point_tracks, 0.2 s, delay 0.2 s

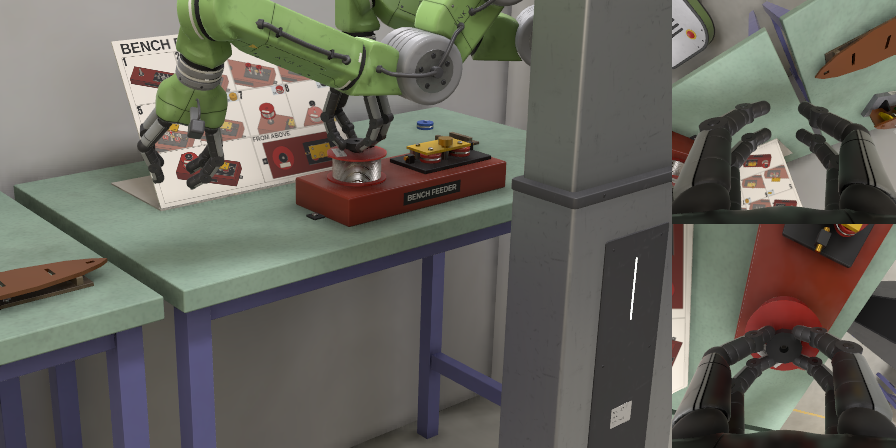R 35 -137 1760, 0 94 33, 87 17 -47, 17, tips 19 -17 145, 18 17 145, -18 17 145, -18 -17 145. L -221 -76 1460, -28 76 59, -95 -14 -27, 30, tips 18 23 146, 18 -23 146, -18 -23 147, -18 23 147. Base. Camera 569, 0 -94 -33
0: (356.4, 68.9, 1.721)
1: (346.1, 139.0, 1.769)
2: (365.7, 141.9, 1.751)
3: (0.019, -0.017, 0.145)
4: (0.018, 0.017, 0.145)
5: (-0.018, 0.017, 0.145)
6: (-0.018, -0.017, 0.145)
10: (192.1, 95.9, 1.390)
11: (156.8, 165.5, 1.453)
12: (192.9, 171.0, 1.467)
13: (0.018, 0.023, 0.146)
14: (0.018, -0.023, 0.146)
15: (-0.018, -0.023, 0.147)
16: (-0.018, 0.023, 0.147)
base: (0.000, 0.000, 0.000)

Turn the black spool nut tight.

0: (356.0, 67.8, 1.721)
1: (354.4, 137.7, 1.771)
2: (356.6, 141.2, 1.750)
3: (0.018, 0.010, 0.131)
4: (0.018, -0.020, 0.123)
5: (-0.018, -0.020, 0.123)
6: (-0.018, 0.020, 0.123)
10: (192.4, 95.7, 1.390)
11: (157.1, 165.3, 1.454)
12: (193.1, 170.8, 1.467)
15: (-0.018, -0.022, 0.146)
